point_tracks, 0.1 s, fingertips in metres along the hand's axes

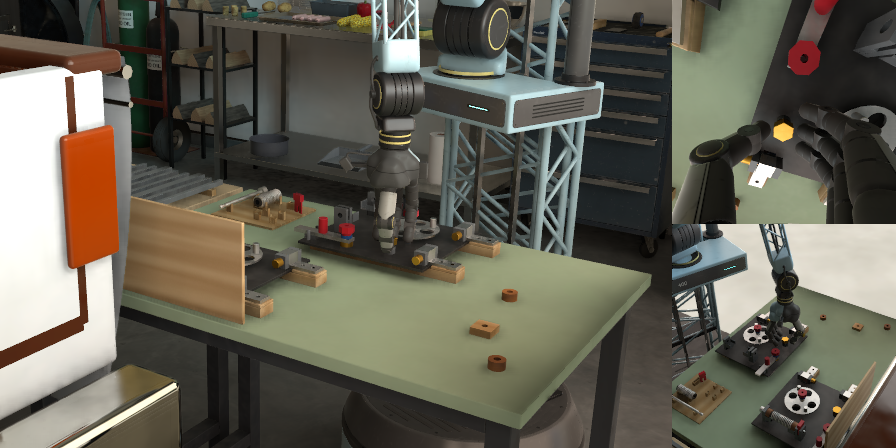R 105 22 1887, -3 95 32, 23 -30 92, 35, tips 0 -31 176, 30 28 178, 0 28 178, -30 28 178. Base. Camera 674, 2 -95 -32
0: (392.1, 174.6, 1.849)
1: (386.6, 239.1, 1.862)
2: (391.8, 230.1, 1.913)
3 thumb: (0.000, -0.031, 0.176)
4 index: (0.030, 0.028, 0.178)
5 middle: (0.000, 0.028, 0.178)
6 ring: (-0.030, 0.028, 0.178)
base: (0.000, 0.000, 0.000)

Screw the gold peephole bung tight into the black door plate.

0: (392.1, 174.5, 1.849)
1: (387.3, 237.8, 1.869)
2: (391.1, 231.1, 1.906)
3 thumb: (0.000, -0.022, 0.176)
4 index: (0.030, 0.020, 0.178)
5 middle: (0.000, 0.019, 0.178)
6 ring: (-0.030, 0.021, 0.178)
